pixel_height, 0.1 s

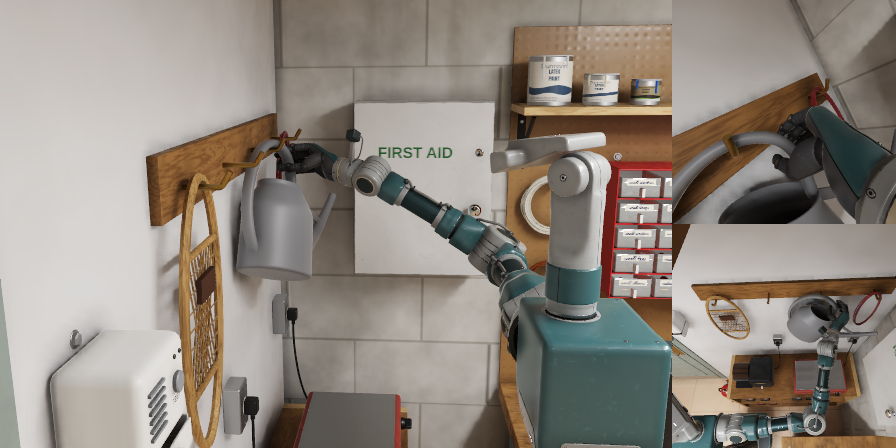R -129 214 1619, -98 18 -6, -13 -41 90, 20, tips 15 29 123, 26 67 125, 5 63 124, -12 64 121, -28 65 109. Camera 997, 0 22 98, 100 1 0

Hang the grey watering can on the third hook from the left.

R281162782500500500534t500480501i497517500m500517501r499517501l500518500
